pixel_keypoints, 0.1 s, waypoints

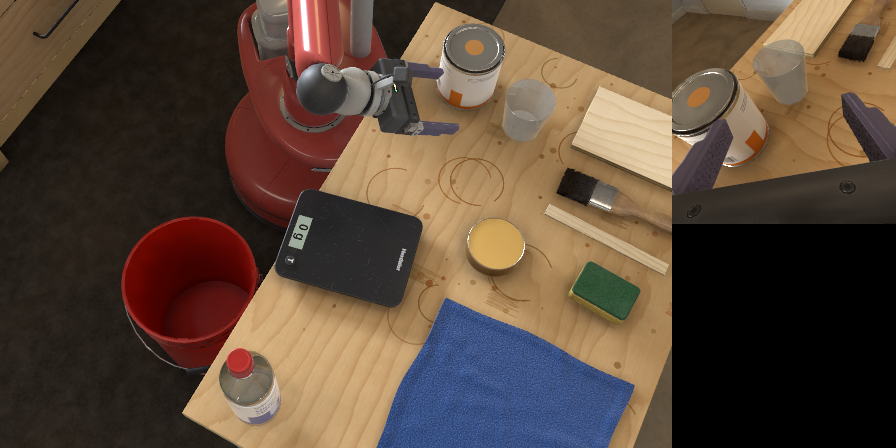R 174 -202 1332, 87 0 49, 19 92 -35, 94. Camera 1274, -1 -42 -91

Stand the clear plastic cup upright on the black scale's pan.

R594313486631272497663355496
